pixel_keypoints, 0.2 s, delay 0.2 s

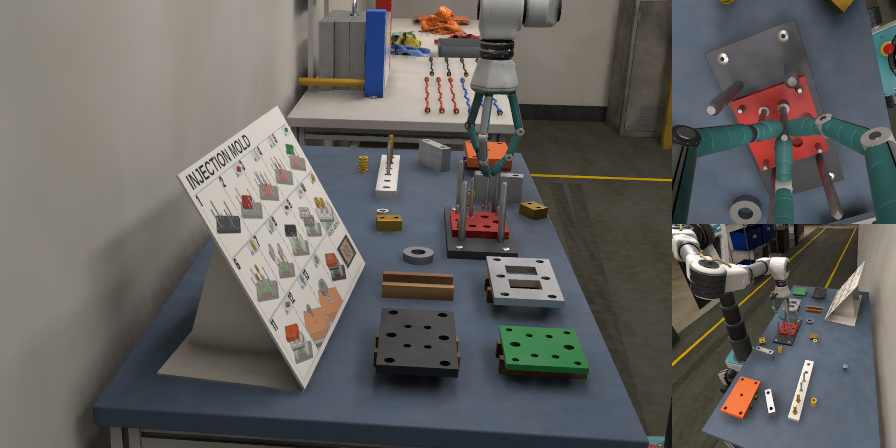R 280 -101 1543, -1 94 33, 57 27 -77, 3, tips 0 -8 199, 7 4 200, -7 4 199. Base. Camera 532, 1 -94 -33

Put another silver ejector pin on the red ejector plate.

R655324501647418499654421502t500508497i487493494m513493494 B500500500
